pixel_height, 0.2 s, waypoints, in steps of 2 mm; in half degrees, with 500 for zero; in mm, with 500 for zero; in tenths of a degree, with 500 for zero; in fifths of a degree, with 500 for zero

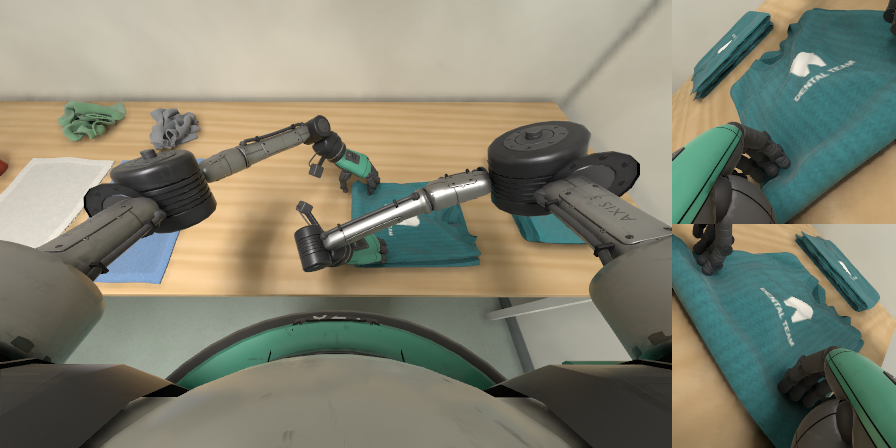R 62 538 216, 7 100 3, 90 -8 43, 56, tips 15 11 124, 21 82 126, 4 82 125, -13 83 122, -28 85 109. L 65 537 422, 8 100 0, -99 8 14, 56, tips 15 -11 125, 21 -82 126, 4 -82 125, -13 -83 122, -27 -85 109. Base. Head 0 57. Camera 1356, 0 87 49, 100 0 0

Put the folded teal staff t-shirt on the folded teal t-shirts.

R359253408499500501494t500504500i500496499m500496500r500496500l500496500 L357189409500500501494t500496500i500504500m500504500r500504500l500505500 B500500500 E500498
